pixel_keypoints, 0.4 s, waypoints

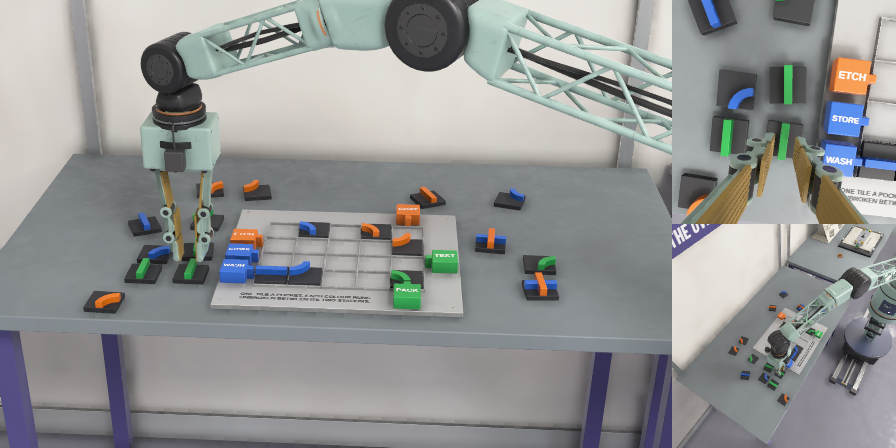R -261 38 1833, 0 89 45, 100 4 -8, 28. Base. Camera 926, 0 -89 -45

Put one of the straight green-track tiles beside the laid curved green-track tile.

R350460506341549507368550507 B500500500
